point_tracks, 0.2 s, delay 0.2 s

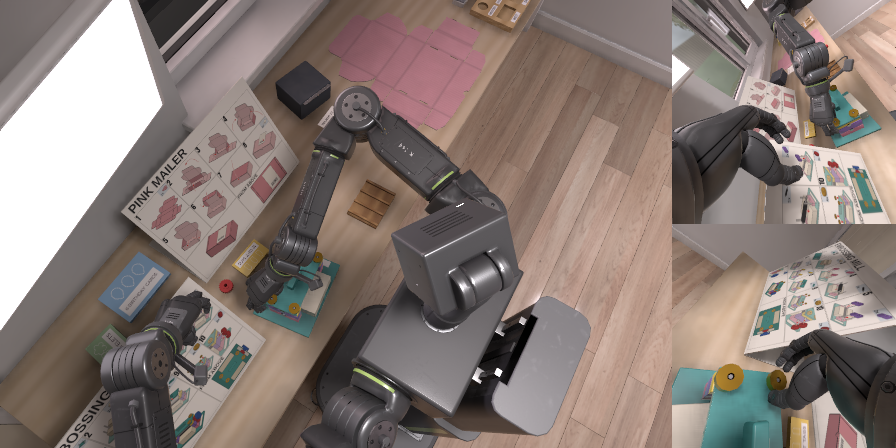R -153 174 1078, -2 38 92, -80 55 -24, 31, tips 9 14 104, 20 57 105, 5 58 105, -8 35 49, -19 34 45. L -246 178 846, -2 38 92, -17 91 -38, 40, tips 12 -13 104, 20 -66 105, 6 -66 105, -8 -34 55, -18 -33 50. Base. Camera 1178, 2 -38 -92
0: (261.0, 286.0, 0.967)
1: (276.7, 293.0, 1.085)
2: (258.0, 306.1, 1.072)
3: (0.009, 0.014, 0.104)
4: (0.020, 0.057, 0.105)
5: (0.005, 0.058, 0.105)
6: (-0.008, 0.035, 0.049)
7: (-0.019, 0.034, 0.045)
10: (177.7, 308.2, 0.735)
11: (192.1, 339.5, 0.835)
12: (201.6, 306.2, 0.857)
13: (0.012, -0.013, 0.104)
14: (0.020, -0.066, 0.105)
15: (0.006, -0.066, 0.105)
16: (-0.008, -0.034, 0.055)
17: (-0.018, -0.033, 0.050)
base: (0.000, 0.000, 0.000)

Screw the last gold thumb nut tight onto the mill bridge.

0: (256.7, 294.8, 0.961)
1: (271.3, 302.3, 1.077)
2: (256.1, 313.0, 1.067)
3: (0.015, 0.017, 0.105)
10: (177.5, 308.5, 0.735)
11: (192.0, 339.7, 0.834)
12: (201.4, 306.5, 0.857)
13: (0.013, -0.012, 0.104)
